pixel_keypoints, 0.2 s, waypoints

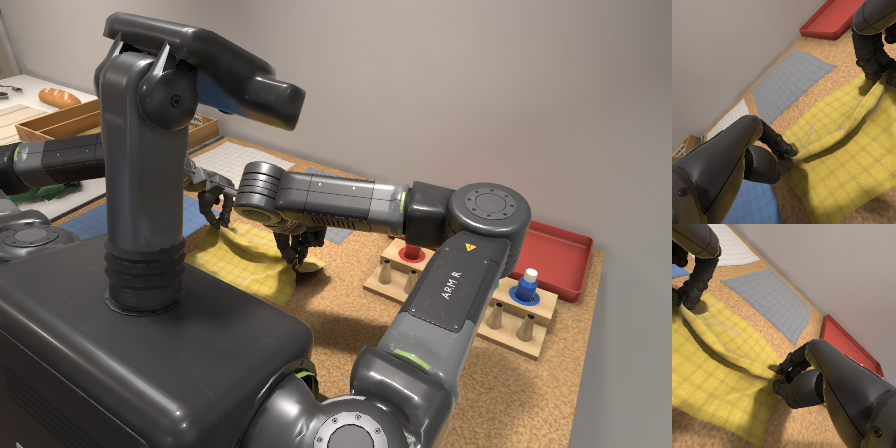R -76 61 852, -3 83 56, 45 -50 75, 0, tips 20 42 123, 23 56 126, 5 46 125, -10 43 56, -22 42 51. L -234 -2 936, -3 83 56, -63 42 -65, 0, tips 15 -41 123, 25 -51 126, 5 -53 124, -10 -43 56, -22 -41 51. Base. Camera 1380, 3 -83 -56

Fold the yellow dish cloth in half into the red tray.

R456455490t497509497i499493498m500495497r500500500l501499500 L375409491378492492386486492t501490496i496511496m500505498r500500500l501501500 B500500500
